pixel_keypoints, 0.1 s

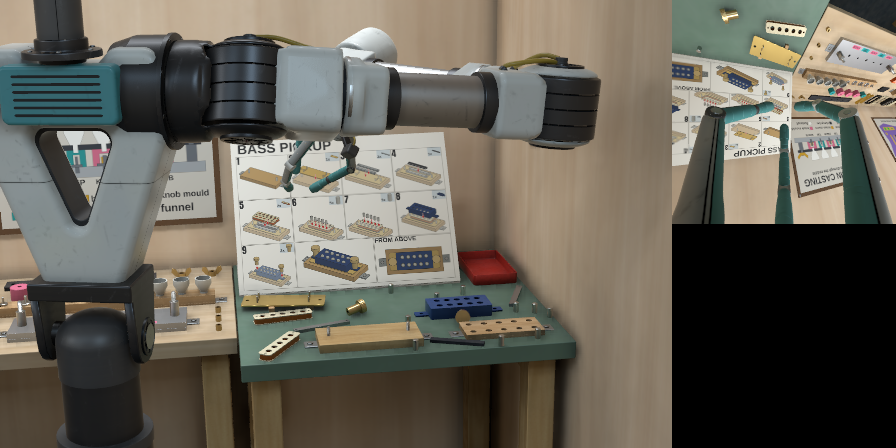R -60 -74 1769, -36 60 71, -91 -41 -11, 36, tips 0 -25 200, 21 13 200, -21 13 200. Base. Camera 653, -3 -96 -27

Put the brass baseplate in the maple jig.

R488382506484479492455453505t500500500i500500500m500500500 B500500500
